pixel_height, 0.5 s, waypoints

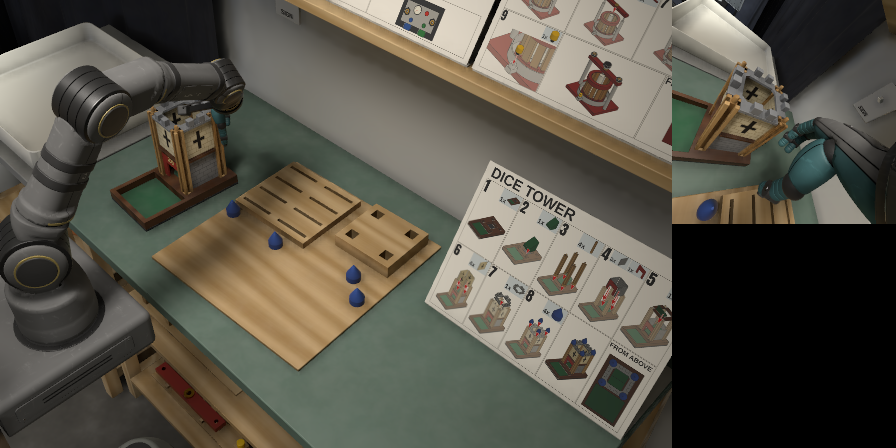R -231 922 1278, -1 100 3, -12 -3 99, 51, tips 13 8 105, 20 71 105, 6 72 105. Base. Camera 1119, 0 68 73, 100 0 0

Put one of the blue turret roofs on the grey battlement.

R230189074498435498499t500500500i500500500m500500500 B500500500
